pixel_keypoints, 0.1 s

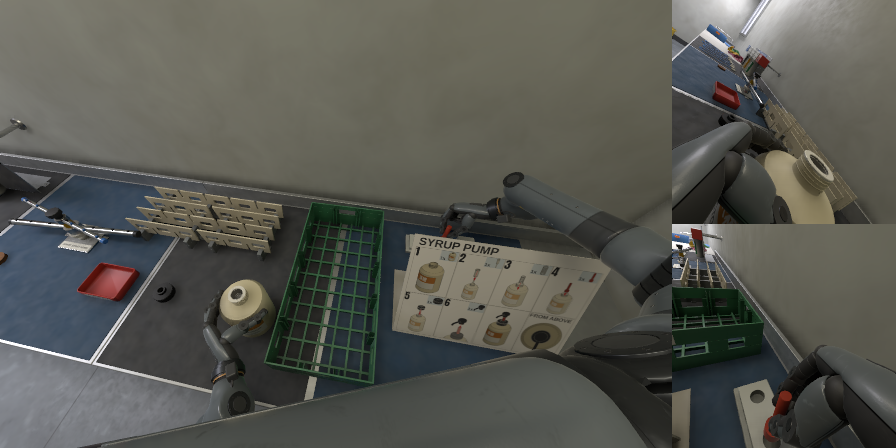R 350 24 783, -34 74 58, -57 -65 50, 7, tips 16 32 123, 24 57 124, 6 55 124, -13 41 59. L -241 199 616, 29 -61 73, 95 24 -18, 96, tips 18 21 118, 28 -99 125, 6 -104 125, -17 -102 121. Base. Head -10 53. Camera 1562, 0 -60 -80

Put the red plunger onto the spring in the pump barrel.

R630453465608503470603497464t500505499i500497499m500498499r500500500 L370689501422627502383608500t498492502i501507501m500511501r499505501 B500500500 E501500
